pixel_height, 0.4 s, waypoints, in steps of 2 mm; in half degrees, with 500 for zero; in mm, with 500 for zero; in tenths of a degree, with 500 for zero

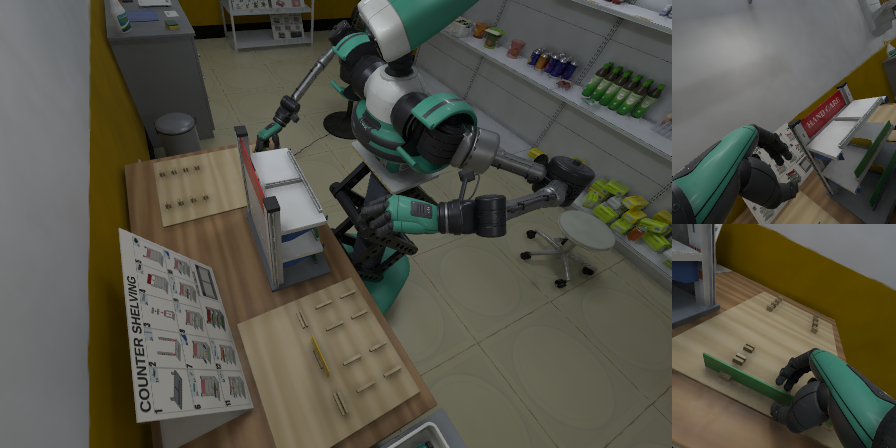R -207 805 1059, 3 96 -28, -90 -9 -43, 24, tips 15 27 124, 24 66 125, 6 66 125, -10 40 66, -21 39 59. L 124 484 430, -49 85 21, 86 51 -5, 28, tips 15 -25 125, 24 -68 126, 6 -69 126, -10 -40 66, -21 -39 60. Base. Camera 1582, 7 75 66, 100 -9 0

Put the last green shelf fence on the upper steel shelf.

R268155388500500500487t500508500i500493500m500493500r500500500l500500500 L373223549500500500501t500500500r500499499l500500500
